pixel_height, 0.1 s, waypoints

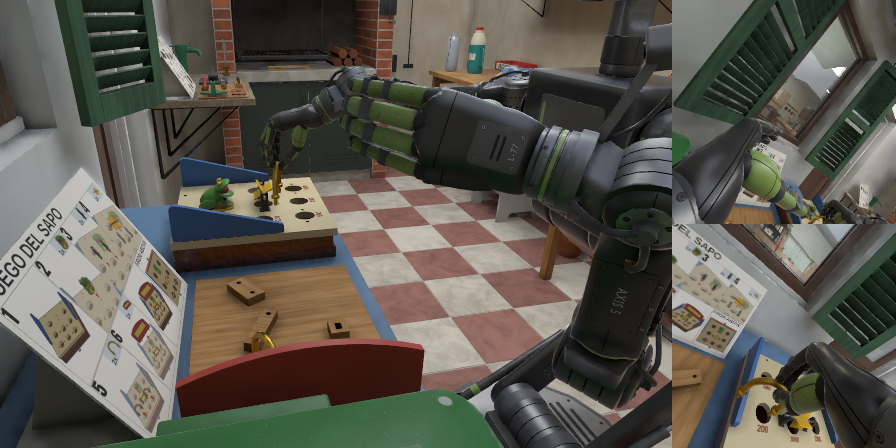R -122 292 947, -32 95 2, -95 -32 0, 6, tips 15 35 125, 21 56 126, 4 57 126, -13 50 122, -28 52 109. L 72 88 469, -39 5 92, 89 29 36, 96, tips 15 12 123, 21 -106 124, 4 -106 125, -13 -107 122, -28 -104 102. Base. Camera 518, 0 41 91, 100 -1 0

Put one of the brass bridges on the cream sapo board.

R281152223500493499494t500508498i500495498m500498499l500500500 L407107430 B500500500
